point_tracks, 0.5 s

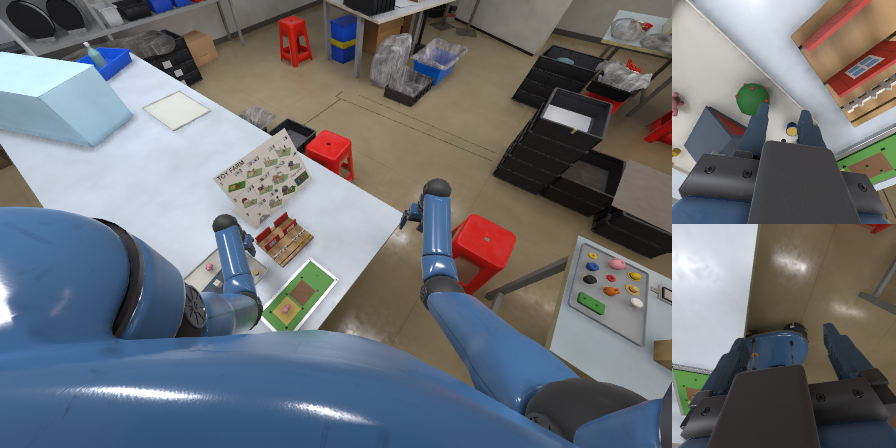R 310 15 877, 0 53 85, 97 19 -12, 94. L -373 122 946, 0 53 85, 100 1 -1, 38. Base. Camera 951, 0 -53 -85
0: (424.4, 209.1, 0.776)
1: (399.3, 224.1, 0.884)
2: (428.9, 229.7, 0.871)
10: (236.0, 238.4, 0.844)
11: (253.6, 251.9, 0.946)
12: (240.0, 251.7, 0.947)
base: (0.000, 0.000, 0.000)

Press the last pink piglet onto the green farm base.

0: (424.5, 209.2, 0.775)
1: (399.4, 224.2, 0.884)
2: (429.0, 229.8, 0.870)
10: (202.1, 245.0, 0.844)
11: (223.5, 256.0, 0.950)
12: (209.3, 259.2, 0.942)
